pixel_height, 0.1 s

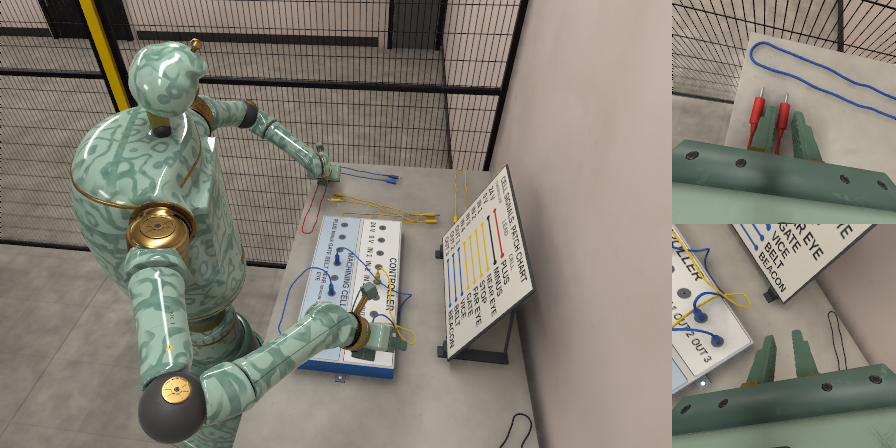R 103 837 558, 66 71 26, 73 -50 -47, 22. L -52 1009 1374, 13 74 66, 98 0 -19, 21. Base. Camera 1024, -2 67 74, 100 2 0

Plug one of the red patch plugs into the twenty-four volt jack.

R395343187 L328178014499500499480 B500500500
